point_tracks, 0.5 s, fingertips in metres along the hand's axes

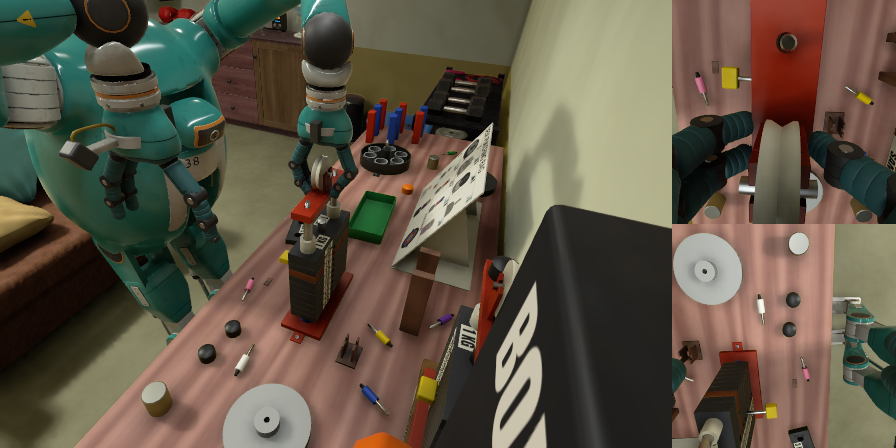R -221 -8 464, -4 81 59, -93 -25 28, 123, tips 0 -70 146, 12 69 147, -12 69 147. L -23 -65 638, -5 80 60, 92 26 -28, 30, tips 0 22 145, 12 -25 146, -12 -25 147. Base. Camera 623, 4 -80 -60
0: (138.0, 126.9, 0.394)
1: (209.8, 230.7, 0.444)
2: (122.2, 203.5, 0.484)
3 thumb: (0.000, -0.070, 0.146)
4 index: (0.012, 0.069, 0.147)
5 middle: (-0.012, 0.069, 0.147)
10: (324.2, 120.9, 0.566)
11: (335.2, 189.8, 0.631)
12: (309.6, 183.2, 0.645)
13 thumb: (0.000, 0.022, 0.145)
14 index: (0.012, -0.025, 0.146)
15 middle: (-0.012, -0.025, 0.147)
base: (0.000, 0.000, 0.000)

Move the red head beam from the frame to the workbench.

0: (137.9, 126.6, 0.394)
1: (209.7, 230.3, 0.444)
2: (122.2, 203.2, 0.484)
10: (324.8, 94.3, 0.543)
11: (332.3, 167.7, 0.610)
12: (313.4, 163.3, 0.620)
13 thumb: (0.000, -0.004, 0.133)
14 index: (0.012, -0.003, 0.139)
15 middle: (-0.012, -0.003, 0.139)
